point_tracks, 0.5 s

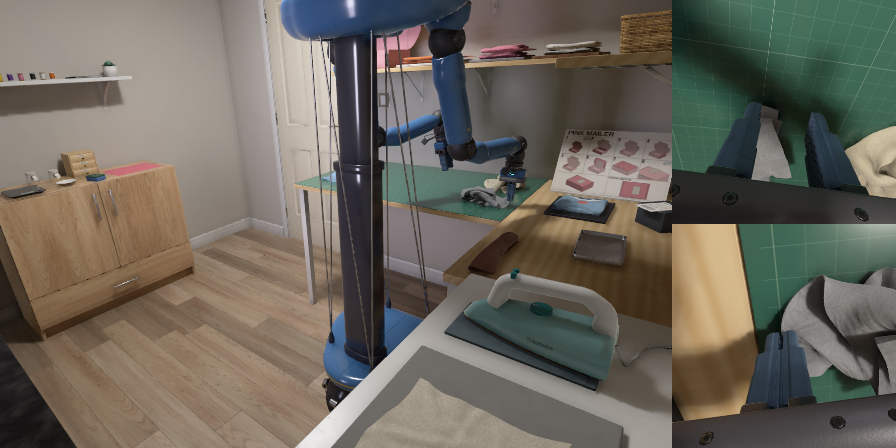R 734 -111 1672, 5 93 36, -83 -17 54, 2. L 514 -264 1829, 24 92 30, 64 -39 66, 40. Base. Camera 1380, -6 -93 -36
0: (512.7, 168.8, 1.628)
1: (512.1, 197.0, 1.666)
2: (506.6, 196.3, 1.678)
10: (442.3, 139.9, 1.792)
11: (449.4, 163.7, 1.849)
12: (443.5, 167.5, 1.809)
base: (0.000, 0.000, 0.000)

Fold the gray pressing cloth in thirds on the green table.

0: (512.0, 163.9, 1.624)
1: (512.0, 192.4, 1.661)
2: (506.2, 191.8, 1.673)
10: (442.3, 139.9, 1.793)
11: (449.4, 163.7, 1.849)
12: (443.5, 167.5, 1.809)
